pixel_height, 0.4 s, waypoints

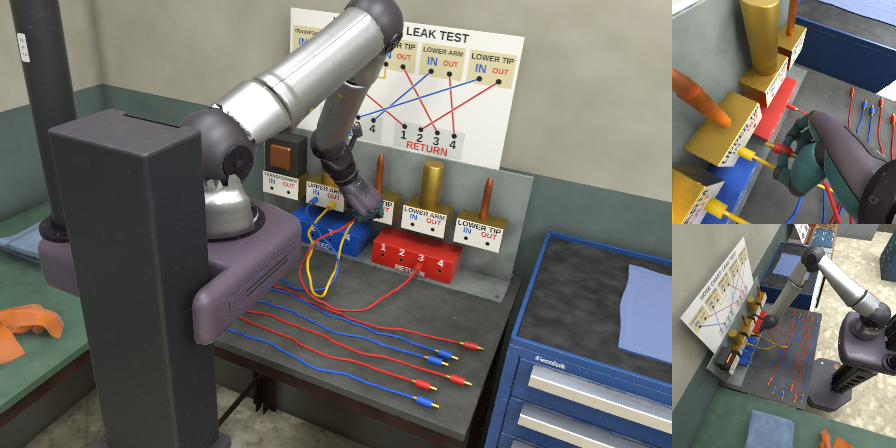R 93 645 1265, -9 87 49, 89 29 -36, 2, tips 18 34 106, 18 58 108, 6 45 63, -10 43 56, -22 41 51. Base. Camera 802, 2 47 88, 100 -5 0

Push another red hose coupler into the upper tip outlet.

R373225119499509502498t502517490i503483489m500500500r500500500l501499501
